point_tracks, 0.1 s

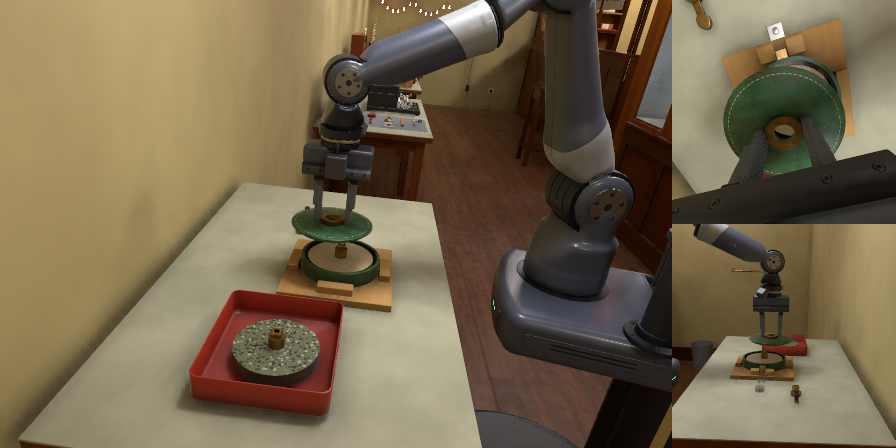R -5 -17 811, -9 91 41, 99 13 -6, 41. Base. Camera 440, 8 -91 -41
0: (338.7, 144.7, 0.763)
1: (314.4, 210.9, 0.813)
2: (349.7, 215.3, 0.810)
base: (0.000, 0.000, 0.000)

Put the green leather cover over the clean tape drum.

0: (348.7, 150.8, 0.769)
1: (327.0, 216.5, 0.819)
2: (356.5, 220.1, 0.816)
